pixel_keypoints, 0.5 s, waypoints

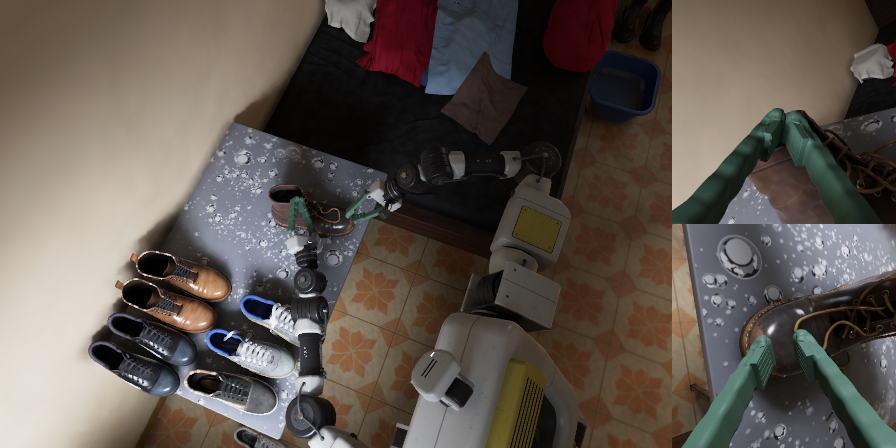R 55 -27 1573, -67 41 62, -73 -50 -46, 18. L -116 -67 1490, -18 -92 34, 72 12 69, 0. Camera 1540, -4 -38 -93

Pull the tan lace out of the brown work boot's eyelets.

R541457489515485486509475492 L467523505464469508457466504
